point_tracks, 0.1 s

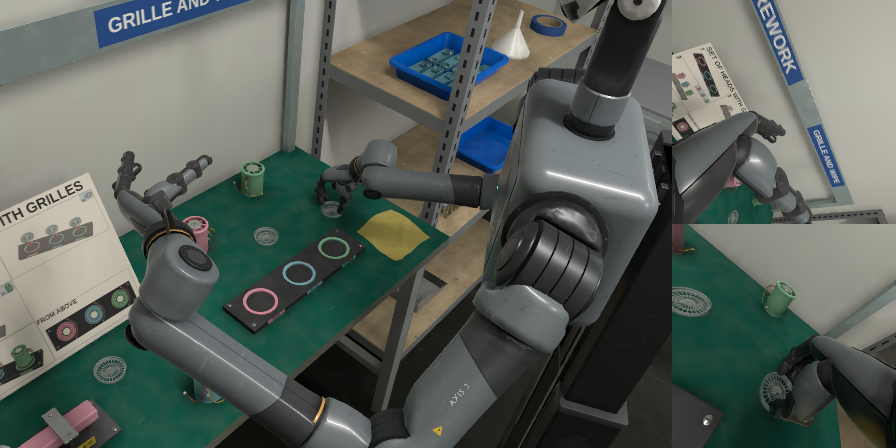R -10 -51 1624, -11 74 66, -74 -51 45, 38, tips 15 20 124, 26 73 125, 6 77 125, -13 40 60. L -240 -84 907, 23 -71 66, 94 0 -33, 96, tips 17 13 122, 29 -106 124, 6 -107 125, -13 -40 67. Camera 1042, 10 -75 -65
0: (336.4, 164.8, 1.545)
1: (339.7, 208.6, 1.611)
2: (322.8, 197.3, 1.637)
3: (0.015, 0.020, 0.124)
4: (0.026, 0.073, 0.125)
5: (0.006, 0.077, 0.125)
6: (-0.013, 0.040, 0.060)
10: (127.1, 223.9, 0.828)
11: (201.0, 162.0, 0.888)
12: (130.7, 164.4, 0.926)
13: (0.017, 0.013, 0.122)
14: (0.029, -0.106, 0.124)
15: (0.006, -0.107, 0.125)
16: (-0.013, -0.040, 0.067)

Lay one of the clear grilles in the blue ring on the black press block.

0: (336.4, 164.0, 1.544)
1: (337.6, 206.4, 1.614)
2: (325.0, 198.0, 1.633)
3: (0.019, 0.051, 0.114)
4: (0.025, 0.056, 0.121)
5: (0.006, 0.062, 0.120)
6: (-0.013, 0.041, 0.057)
10: (127.1, 223.6, 0.828)
11: (201.0, 161.8, 0.888)
12: (130.8, 164.2, 0.927)
